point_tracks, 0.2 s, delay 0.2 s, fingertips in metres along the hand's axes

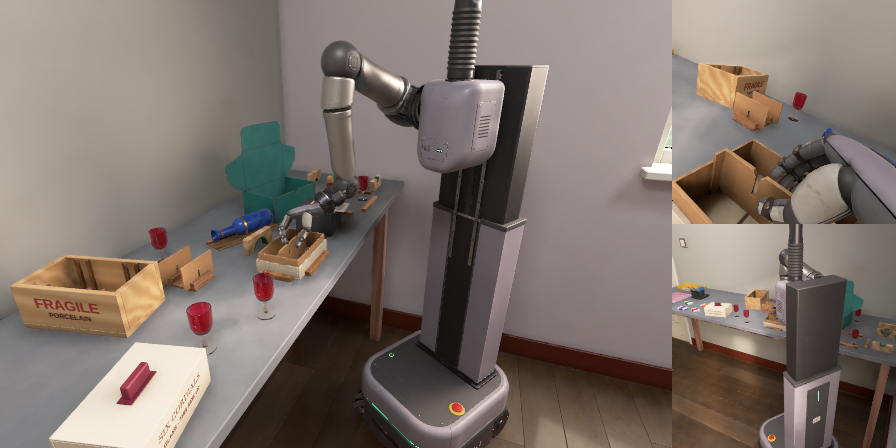R -111 44 952, -24 95 -17, -97 -23 11, 19, tips 13 23 105, 18 55 105, 4 55 105, -11 56 102. Base. Camera 468, 0 -92 -39
0: (302.9, 195.6, 0.972)
1: (298.1, 242.5, 0.950)
2: (283.1, 238.9, 0.954)
3 thumb: (0.013, 0.023, 0.105)
4 index: (0.018, 0.055, 0.105)
5 middle: (0.004, 0.055, 0.105)
6 ring: (-0.011, 0.056, 0.102)
base: (0.000, 0.000, 0.000)

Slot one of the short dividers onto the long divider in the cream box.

0: (297.1, 180.3, 0.950)
1: (292.0, 228.1, 0.927)
2: (276.6, 224.4, 0.931)
3 thumb: (0.012, 0.023, 0.105)
